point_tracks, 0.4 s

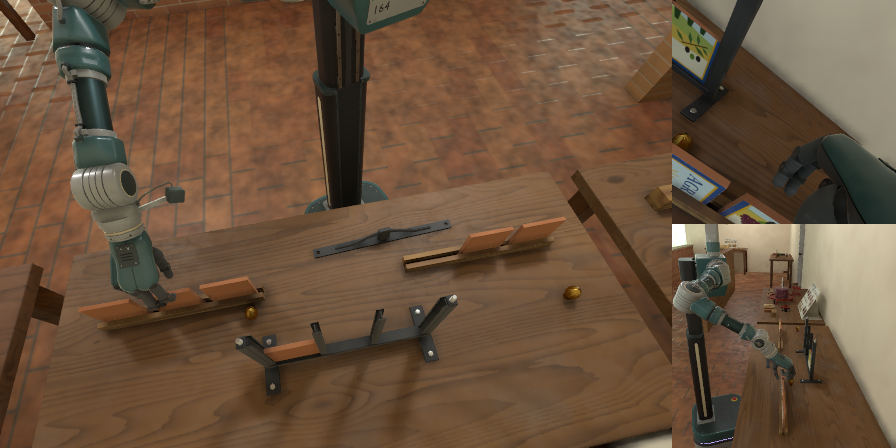R -334 121 672, 3 49 87, 19 85 -49, 32, tips 15 23 124, 23 70 125, 6 70 125, -10 40 66, -22 39 59. Base. Camera 775, -3 -50 -87
0: (133.3, 260.3, 0.568)
1: (167.3, 272.1, 0.685)
2: (165.8, 296.7, 0.660)
3: (0.015, 0.023, 0.124)
4: (0.023, 0.070, 0.125)
5: (0.006, 0.070, 0.125)
6: (-0.010, 0.040, 0.066)
7: (-0.022, 0.039, 0.059)
base: (0.000, 0.000, 0.000)

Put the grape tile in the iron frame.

0: (147.5, 271.1, 0.608)
1: (176.9, 280.3, 0.725)
2: (175.9, 304.0, 0.700)
7: (-0.021, 0.038, 0.059)
